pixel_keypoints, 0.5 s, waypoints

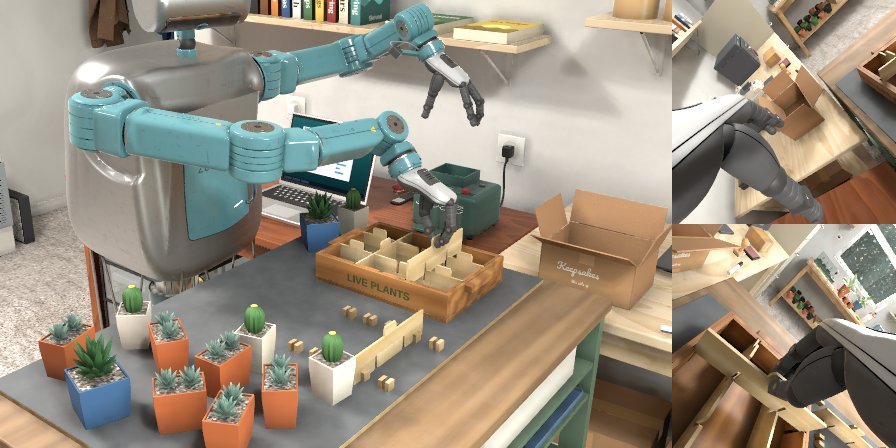R 192 28 1503, 4 96 27, 77 14 -62, 0, tips 15 38 124, 21 52 125, 4 54 125. L 251 -236 1760, 0 93 37, -85 -20 48, 96, tips 15 12 123, 21 -106 124, 4 -106 125. Base. Camera 695, 1 -93 -37

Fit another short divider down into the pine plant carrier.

R599454509595545509604547509t501510497i499493498m500497499 L615258500
